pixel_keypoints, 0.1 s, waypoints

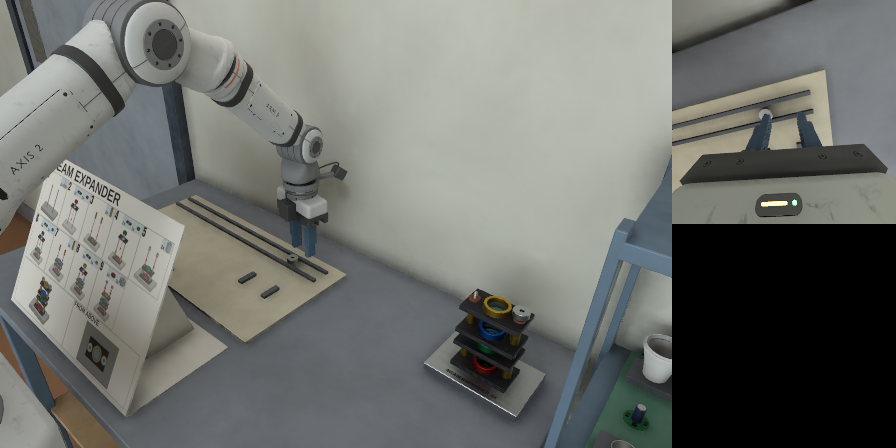R -67 45 1040, 0 87 50, 62 39 -68, 37. Base. Camera 629, 0 -86 -51

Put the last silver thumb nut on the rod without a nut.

R459454513452522511470539514 B500500499
